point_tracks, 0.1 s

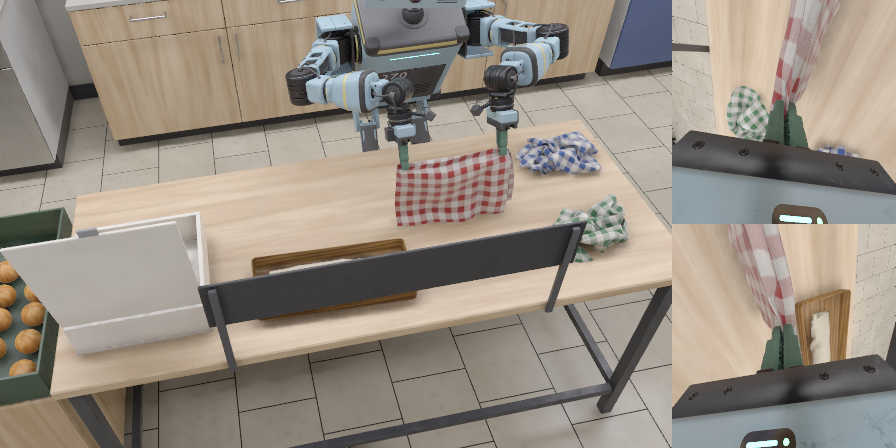R 194 -167 1797, 13 93 35, 15 33 -93, 3. L 480 -213 1833, 11 93 36, -16 -34 93, 4. Base. Camera 1386, -3 -70 -71
0: (399.7, 122.5, 1.755)
1: (402.5, 163.1, 1.808)
2: (404.6, 165.1, 1.787)
10: (500.5, 108.3, 1.790)
11: (499.5, 148.6, 1.844)
12: (502.8, 150.5, 1.822)
base: (0.000, 0.000, 0.000)

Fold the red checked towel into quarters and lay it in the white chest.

0: (397.9, 121.7, 1.775)
1: (400.3, 162.0, 1.827)
2: (402.0, 163.7, 1.809)
10: (497.5, 107.3, 1.810)
11: (496.6, 146.9, 1.865)
12: (500.0, 149.0, 1.842)
